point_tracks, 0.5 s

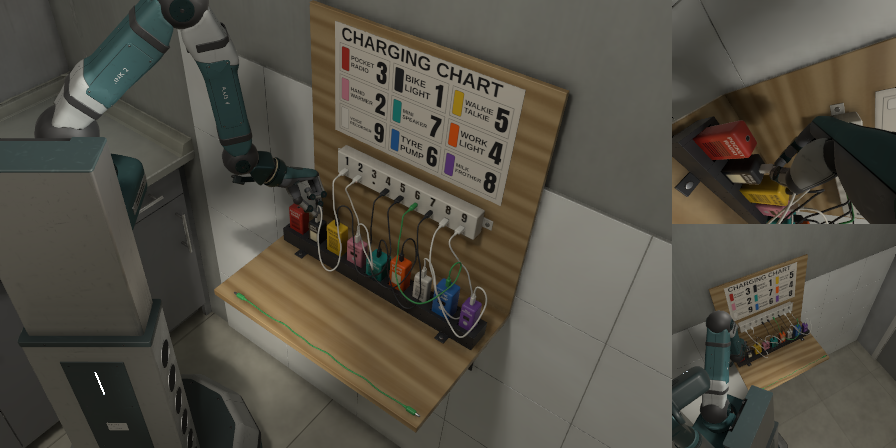R -44 -32 1539, 42 83 36, 70 -55 46, 0, tips 16 39 124, 16 54 125, 6 45 64. Base. Camera 1989, 0 -74 -67
0: (293.0, 164.0, 1.495)
1: (312.8, 211.5, 1.534)
2: (319.0, 206.8, 1.544)
3: (0.016, 0.039, 0.124)
4: (0.016, 0.054, 0.125)
5: (0.006, 0.045, 0.064)
base: (0.000, 0.000, 0.000)

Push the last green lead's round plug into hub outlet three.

0: (291.3, 159.8, 1.491)
1: (308.6, 209.4, 1.526)
2: (319.5, 201.2, 1.543)
3: (0.015, 0.026, 0.125)
4: (0.015, 0.068, 0.126)
5: (0.007, 0.044, 0.071)
